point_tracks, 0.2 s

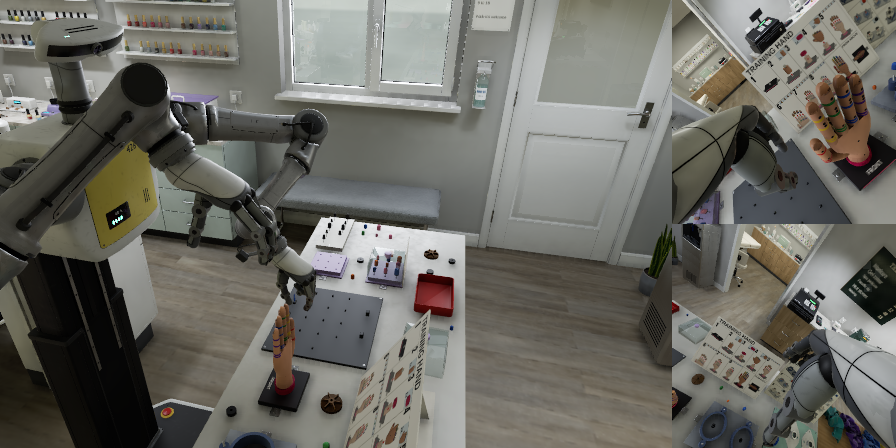R -159 29 715, -1 87 49, 97 13 -20, 104, tips 9 -10 133, 25 112 135, 7 113 135, -11 113 131. L -98 202 1193, 0 87 50, -92 -19 34, 20, tips 14 -25 134, 17 -75 136, 6 -47 80, -11 -43 71. Base. Camera 951, 1 -87 -49
0: (222.3, 169.4, 0.655)
1: (193.9, 236.7, 0.727)
2: (268.8, 247.8, 0.702)
3: (0.009, -0.010, 0.133)
4: (0.025, 0.112, 0.135)
5: (0.007, 0.113, 0.135)
6: (-0.011, 0.113, 0.131)
10: (294.7, 263.6, 1.133)
11: (289.8, 300.4, 1.200)
12: (303.7, 304.3, 1.187)
13: (0.014, -0.025, 0.134)
14: (0.017, -0.075, 0.136)
15: (0.006, -0.047, 0.080)
16: (-0.011, -0.043, 0.071)
base: (0.000, 0.000, 0.000)

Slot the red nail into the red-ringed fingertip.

0: (222.5, 169.4, 0.656)
1: (194.1, 236.7, 0.728)
2: (269.0, 247.8, 0.702)
10: (288.4, 267.4, 1.190)
11: (285.6, 302.9, 1.254)
12: (295.6, 305.3, 1.246)
13: (0.016, -0.034, 0.134)
14: (0.017, -0.069, 0.136)
15: (0.007, -0.047, 0.080)
16: (-0.011, -0.044, 0.071)
